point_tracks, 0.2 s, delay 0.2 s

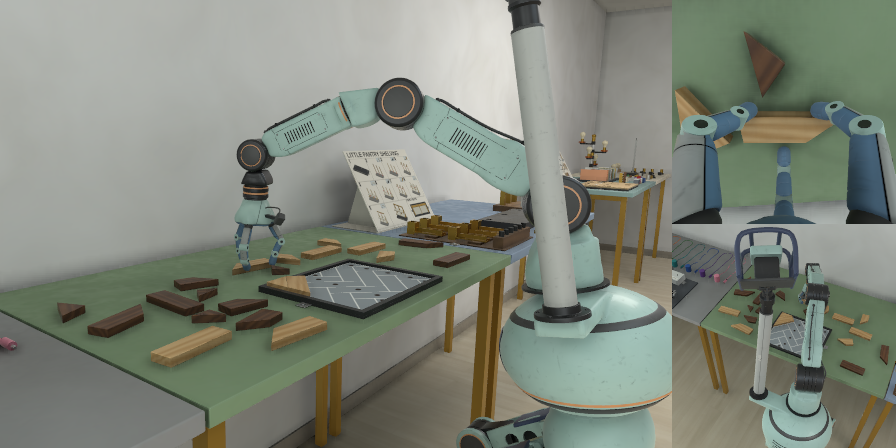R -196 86 1284, -5 98 19, -96 1 -28, 69, tips 0 -43 147, 37 21 146, -37 21 147. Base. Camera 1130, 2 -99 -17
0: (254.3, 209.7, 1.261)
1: (271.7, 258.5, 1.297)
2: (234.3, 259.5, 1.272)
3: (0.000, -0.043, 0.147)
4: (0.037, 0.021, 0.146)
5: (-0.037, 0.021, 0.147)
base: (0.000, 0.000, 0.000)

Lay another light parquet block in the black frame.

0: (254.3, 212.6, 1.263)
1: (269.6, 261.4, 1.297)
2: (236.6, 262.2, 1.275)
3: (0.000, -0.038, 0.146)
4: (0.032, 0.019, 0.146)
5: (-0.032, 0.019, 0.146)
